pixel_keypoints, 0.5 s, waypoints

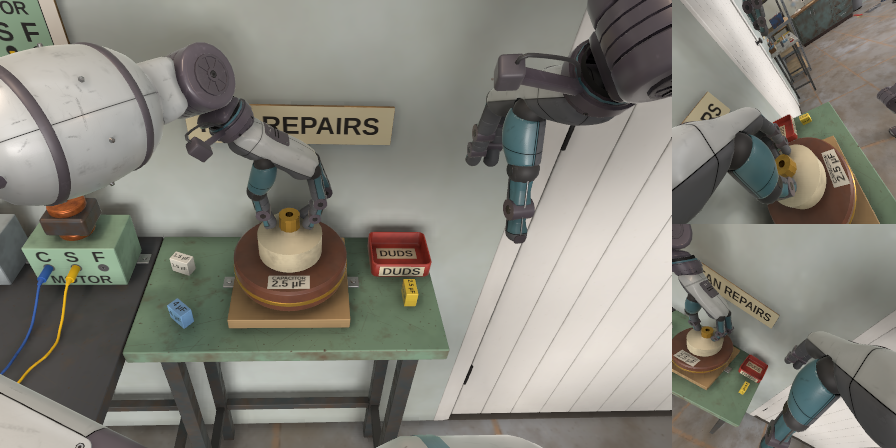R 189 -44 540, -4 75 65, -3 -66 75, 119, tips 21 -14 152, 30 130 154, 6 130 155. L -76 -13 735, -5 75 66, -97 12 -21, 39, tips 21 -29 154, 34 -88 155, 9 -87 154. Base. Camera 1432, 4 -76 -65

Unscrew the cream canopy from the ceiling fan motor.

R691299501678501500643395500t500500500i500500500 L451391502437484511470490489t500501500i500501499m500500500 B500500500
